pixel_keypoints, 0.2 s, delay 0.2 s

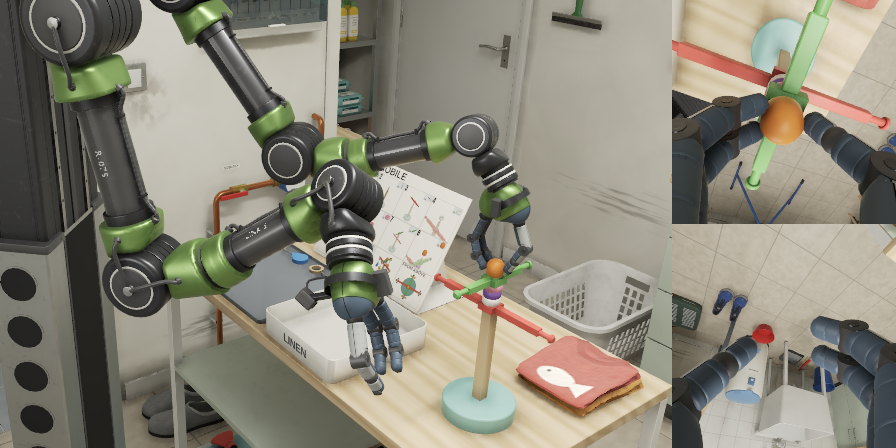R 59 190 1036, 30 93 20, 31 -29 90, 38, tips 0 -28 145, 12 27 147, -12 27 146. L 291 69 1454, -4 92 40, 81 26 -53, 26, tips 0 22 146, 12 -19 147, -12 -22 147. Base. Camera 964, 3 -92 -40

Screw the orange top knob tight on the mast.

R517590500539733502550704498t500500500i500499500m500500500 L666465499662562499656551501t500492497i500506498m500507497 B500500500
